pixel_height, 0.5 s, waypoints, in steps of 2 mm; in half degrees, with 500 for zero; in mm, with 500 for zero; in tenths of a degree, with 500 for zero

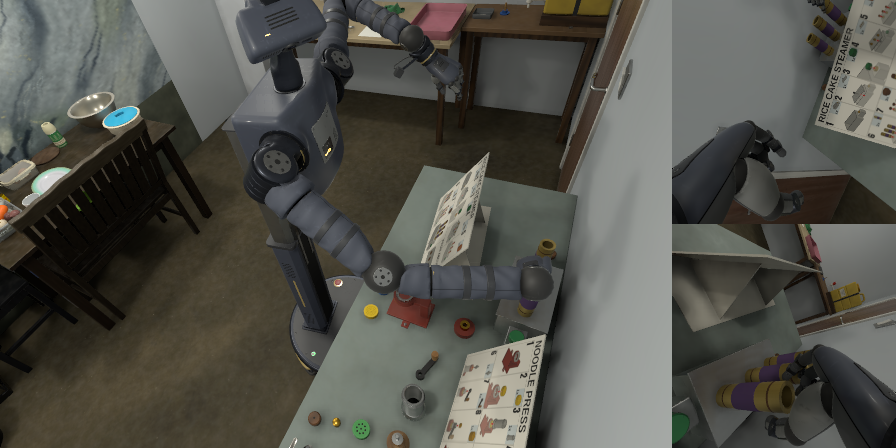R 373 927 541, 40 92 -2, 8 -1 100, 33, tips 14 14 124, 15 80 125, 7 44 68, -10 41 60, -21 39 54. L 266 722 1154, 32 91 27, -65 0 76, 32, tips 15 -15 124, 15 -79 126, 6 -43 74, -10 -41 66, -22 -39 59. Base. Camera 1963, -12 74 66, 99 15 0

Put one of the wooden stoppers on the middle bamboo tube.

R530278544500520500499t501501500i500499500m500500506r500499507l501500504 L450093621500500500499t500500500i500500500m500500500r500500500l500500500
